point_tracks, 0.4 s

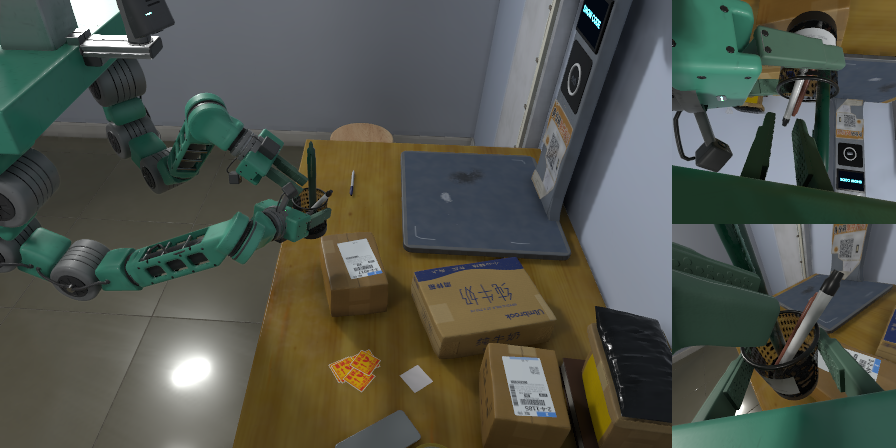R -55 -39 1180, 52 -27 81, 84 35 -42, 75. L -68 -76 1114, 78 57 26, 27 -69 67, 23. Base. Camera 963, 0 -77 -64
0: (278.5, 219.9, 1.083)
1: (293.6, 198.8, 1.200)
2: (328.2, 212.9, 1.160)
10: (256.7, 153.7, 1.083)
11: (306.1, 181.1, 1.128)
12: (299.7, 194.1, 1.099)
base: (0.000, 0.000, 0.000)

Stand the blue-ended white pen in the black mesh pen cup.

0: (278.5, 219.9, 1.083)
1: (294.6, 199.2, 1.199)
2: (327.1, 212.4, 1.161)
10: (245.8, 135.7, 1.082)
11: (291.4, 165.3, 1.145)
12: (288.4, 176.4, 1.112)
